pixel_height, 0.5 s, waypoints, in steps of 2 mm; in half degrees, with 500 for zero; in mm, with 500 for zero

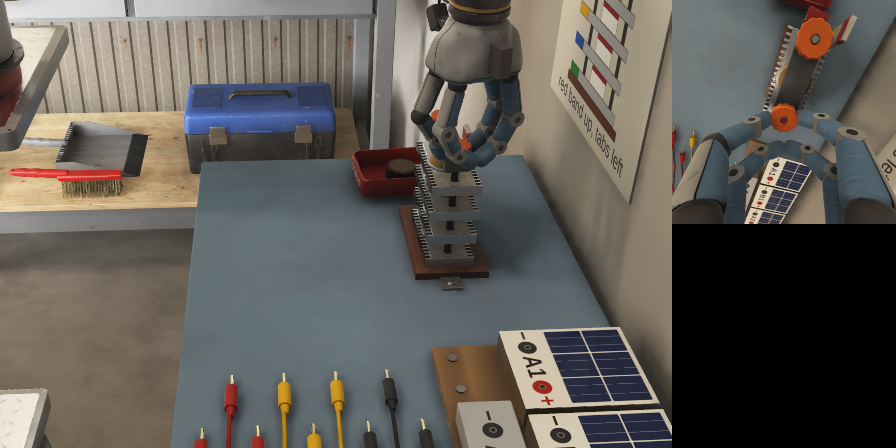R 144 452 848, 1 100 0, 91 -1 42, 23, tips 18 -19 146, 18 20 146, -18 6 141, -18 -6 141. Camera 1455, 1 54 84, 100 -1 0

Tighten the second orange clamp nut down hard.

R446149501501638499485t500513495i500479492m500495498r500505498
